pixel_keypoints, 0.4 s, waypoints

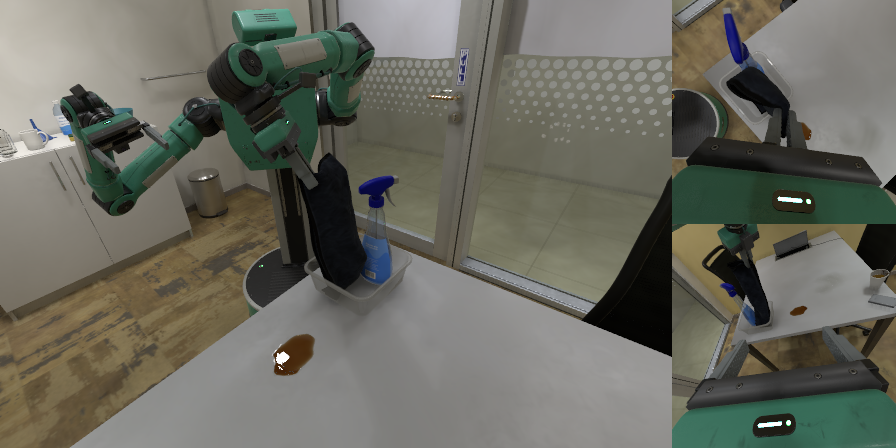R -447 -157 744, 78 58 -22, -59 57 -57, 110. L -47 -82 602, 53 74 42, -2 51 -86, 9. Camera 1322, -6 -86 -51

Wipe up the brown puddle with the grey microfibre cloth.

R272356500330378500277416500 L412302454445404411454398400
